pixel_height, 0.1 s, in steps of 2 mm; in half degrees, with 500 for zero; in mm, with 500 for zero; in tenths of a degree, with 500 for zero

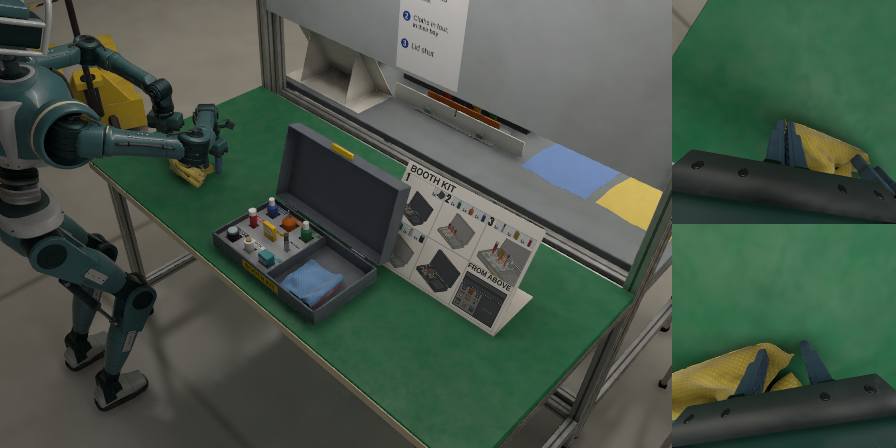R -399 1281 1785, -3 100 1, 84 3 -53, 45. L -555 1252 1876, -1 100 1, 98 1 -21, 2. Base. Camera 2094, 1 65 76, 100 -1 0

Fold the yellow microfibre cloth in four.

R211167406500500500495 L169143421500500500501 B500500500
